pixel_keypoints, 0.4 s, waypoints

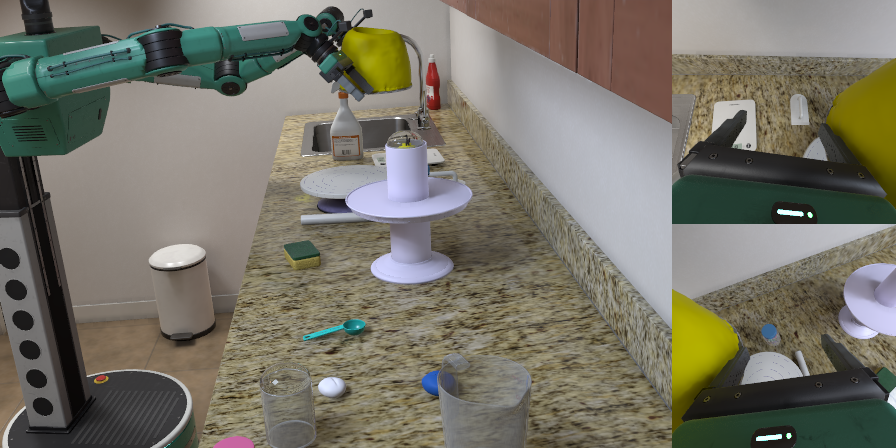R 69 -332 1959, 71 70 5, -24 30 -92, 106. L 134 -440 2255, 73 67 14, -18 38 -91, 106. Base. Camera 687, -8 -94 -34

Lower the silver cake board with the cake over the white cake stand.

R498233484537276488528291485 L520212478548262472554251478 B500500500
